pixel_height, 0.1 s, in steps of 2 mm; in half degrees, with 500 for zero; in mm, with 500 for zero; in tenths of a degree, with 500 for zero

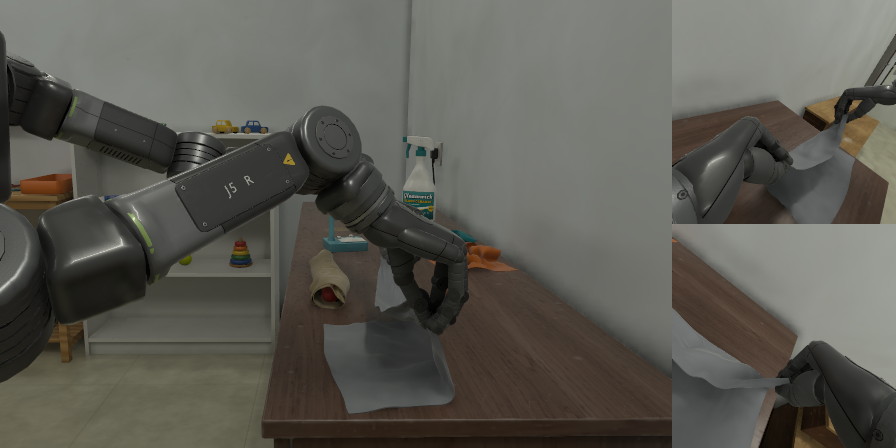R 106 206 567, 13 99 7, 99 -13 11, 0, tips 14 43 124, 21 51 126, 5 47 126, -12 47 122, -28 49 109. L 89 202 797, -21 64 -74, -93 9 35, 0, tips 9 -42 124, 18 -46 124, 3 -49 127, -12 -47 122, -28 -49 109. Base. Camera 1108, 0 18 98, 100 -1 0

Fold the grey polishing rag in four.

R422322446500499492500t503521491i499486494m500495497r500500500l500500500 L384264449511511491500t509480493i501510496m501508496r500499500l500499500
